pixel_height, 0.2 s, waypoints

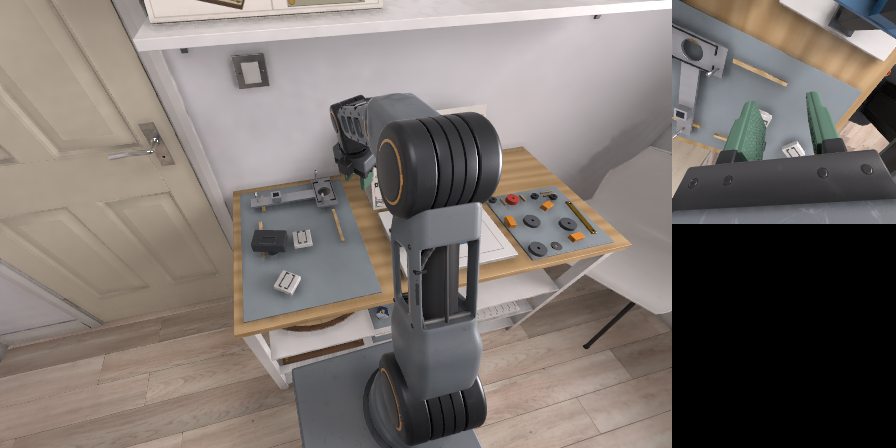R 58 489 568, 15 98 15, 75 -1 -66, 43. Base. Head -15 50. Camera 737, 0 77 64, 100 0 0

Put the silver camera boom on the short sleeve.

R341179223505482497500 B500500500 E500500
